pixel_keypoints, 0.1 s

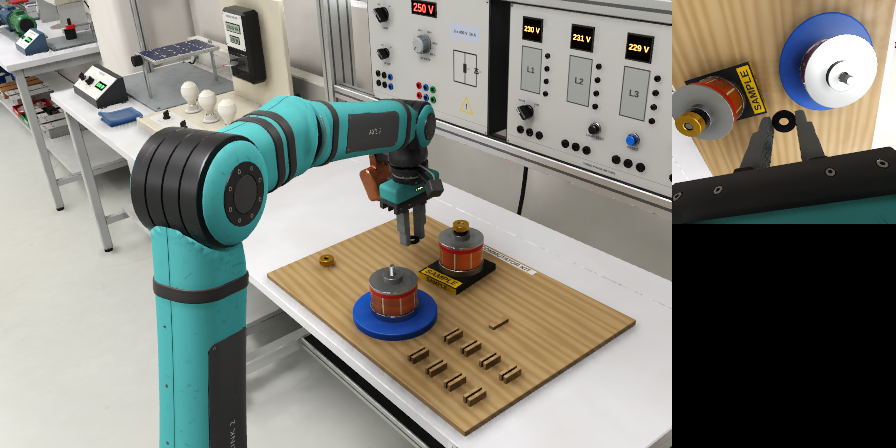R 144 21 1319, 9 87 48, -77 37 -52, 27. Camera 796, -9 -88 -47

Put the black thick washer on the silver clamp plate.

R556451462563535458555542468
